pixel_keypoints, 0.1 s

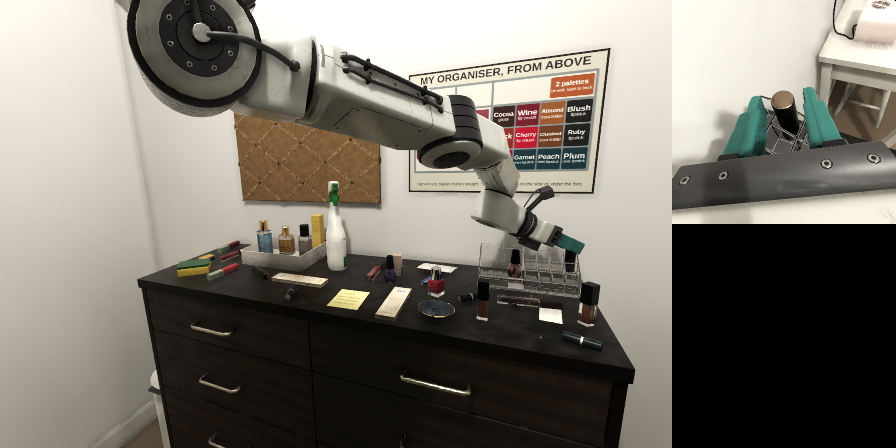R 568 50 826, 92 37 15, 8 21 -97, 40. Base. Camera 361, -5 -98 -22

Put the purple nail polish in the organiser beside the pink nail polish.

R683498497715520497733530497
